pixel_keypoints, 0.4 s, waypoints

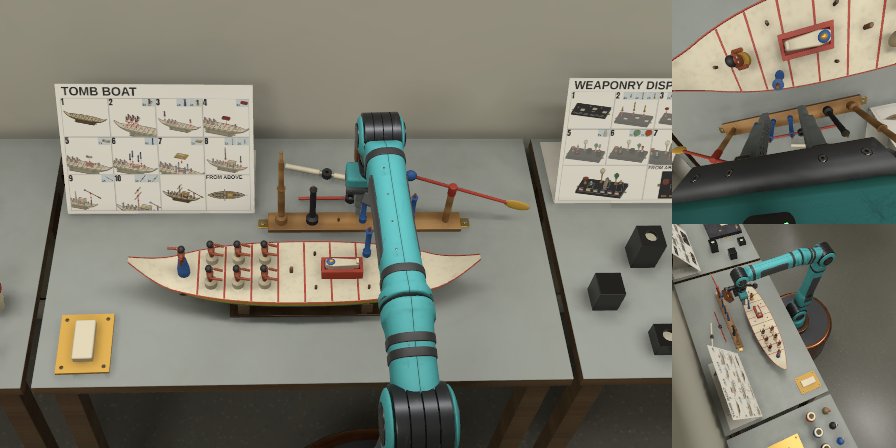R 70 -32 1889, -5 60 80, -100 0 -7, 38. Camera 1696, 5 -59 -81

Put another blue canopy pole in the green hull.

R534388559543442556516442556
